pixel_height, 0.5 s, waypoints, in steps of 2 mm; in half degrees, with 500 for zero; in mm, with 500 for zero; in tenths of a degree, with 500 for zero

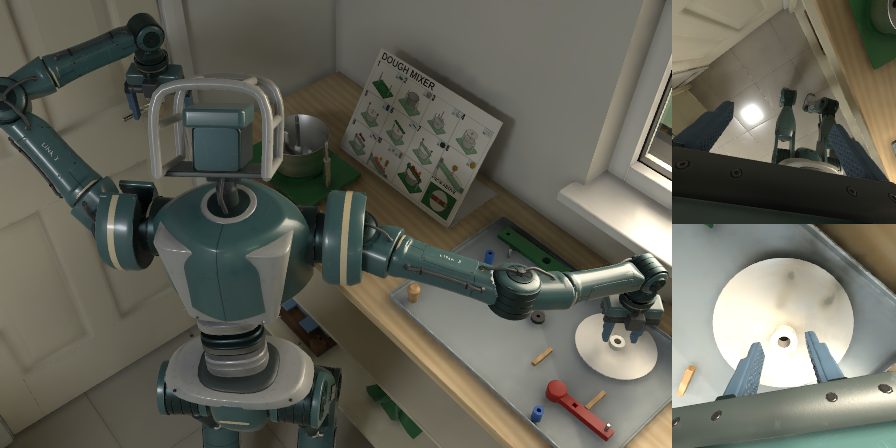R 603 1337 929, 1 100 -1, 100 -1 -9, 48. L -388 1026 1307, 0 100 0, 100 0 -10, 110. Base. Camera 2203, -1 73 69, 100 1 0

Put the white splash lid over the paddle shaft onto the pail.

R616340424500500501500 L163114588
